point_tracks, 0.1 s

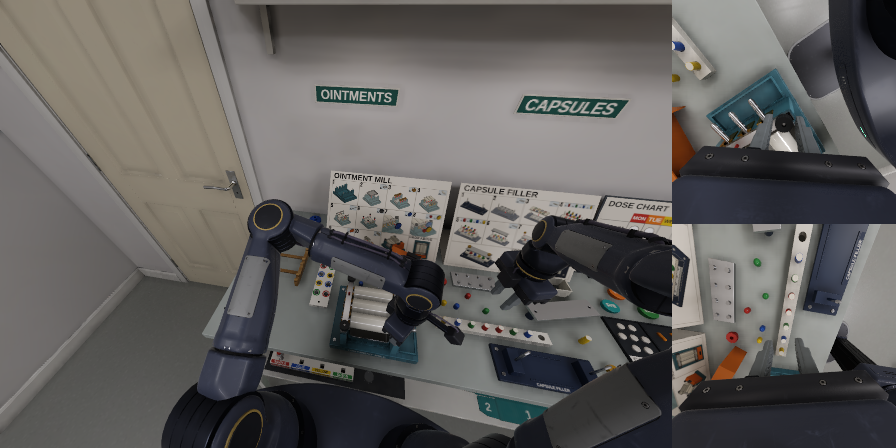R 414 185 576, 0 72 69, 8 69 -72, 31. L 155 270 566, 0 73 69, -73 47 -49, 31. Base. Camera 707, 0 -72 -69
0: (528.9, 269.1, 0.493)
1: (494.9, 288.0, 0.595)
2: (507.0, 306.7, 0.558)
10: (409.0, 310.4, 0.483)
11: (391.9, 340.7, 0.553)
12: (404.4, 326.0, 0.579)
base: (0.000, 0.000, 0.000)

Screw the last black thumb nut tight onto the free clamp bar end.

0: (528.7, 269.0, 0.493)
1: (494.8, 287.9, 0.595)
2: (506.9, 306.7, 0.558)
10: (409.3, 311.0, 0.482)
11: (397.1, 344.0, 0.548)
12: (399.6, 323.2, 0.583)
